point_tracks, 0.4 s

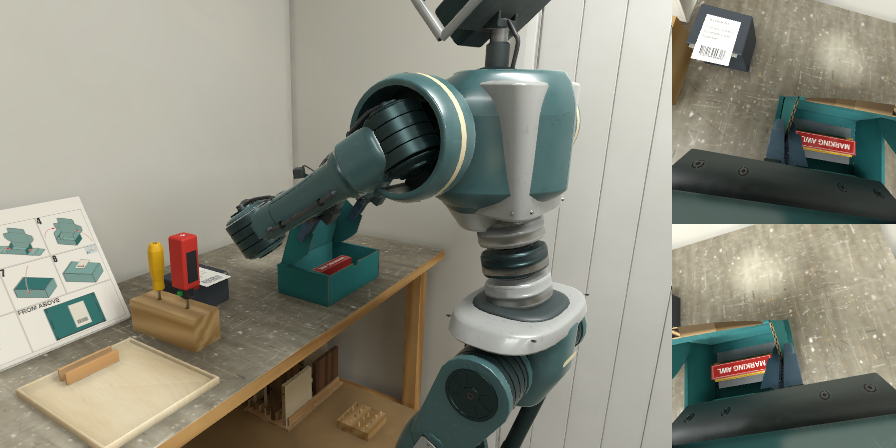R 48 -22 1368, -46 73 52, 55 -22 80, 2. L -77 28 1193, -45 72 52, 58 -21 79, 2. Base. Camera 507, 0 -96 -27
0: (374.0, 181.7, 1.306)
1: (350.2, 216.0, 1.359)
2: (354.5, 214.4, 1.377)
10: (324.7, 197.0, 1.130)
11: (305.7, 233.5, 1.202)
12: (299.9, 235.6, 1.184)
base: (0.000, 0.000, 0.000)

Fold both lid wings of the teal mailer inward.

0: (391.6, 209.1, 1.289)
1: (357.7, 229.7, 1.355)
2: (361.8, 228.5, 1.370)
10: (347.3, 228.1, 1.121)
11: (314.6, 248.5, 1.199)
12: (309.8, 251.0, 1.182)
